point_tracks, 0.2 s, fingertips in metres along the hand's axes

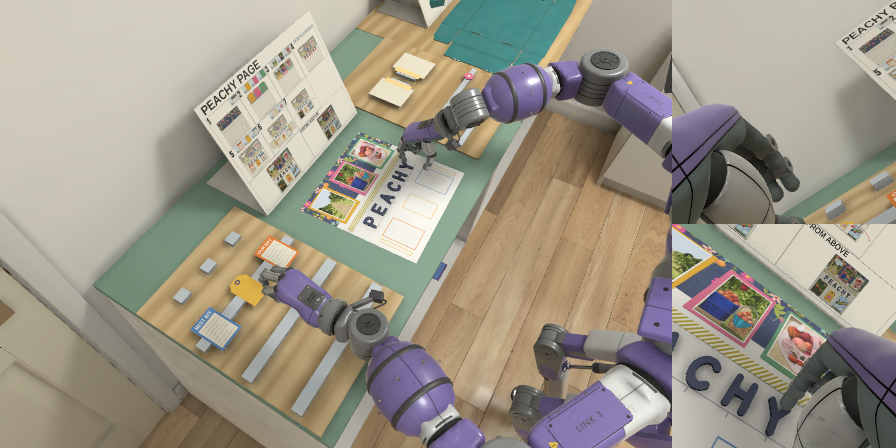R 199 -157 1225, 6 60 80, -87 -36 33, 27, tips 15 18 124, 15 76 126, 6 43 74, -10 40 66. L -117 121 943, -60 10 79, 60 71 37, 20, tips 15 -30 125, 24 -65 125, 6 -65 125, -10 -40 66. Base. Camera 947, 0 -57 -82
0: (417.6, 124.6, 1.129)
1: (422.7, 163.7, 1.217)
2: (405.4, 157.9, 1.233)
3 thumb: (0.015, 0.018, 0.124)
4 index: (0.015, 0.076, 0.126)
5 middle: (0.006, 0.043, 0.074)
6 ring: (-0.010, 0.040, 0.066)
10: (309.7, 285.9, 0.848)
11: (281.5, 292.3, 0.950)
12: (268.1, 278.7, 0.935)
13 thumb: (0.015, -0.030, 0.125)
14 index: (0.024, -0.065, 0.125)
15 middle: (0.006, -0.065, 0.125)
16 ring: (-0.010, -0.040, 0.066)
base: (0.000, 0.000, 0.000)

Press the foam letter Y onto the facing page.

0: (419.1, 127.0, 1.133)
1: (425.5, 166.1, 1.219)
2: (408.1, 160.7, 1.236)
4 index: (0.015, 0.075, 0.126)
10: (309.8, 285.8, 0.848)
11: (281.6, 292.3, 0.950)
12: (268.2, 278.6, 0.935)
13 thumb: (0.015, -0.029, 0.125)
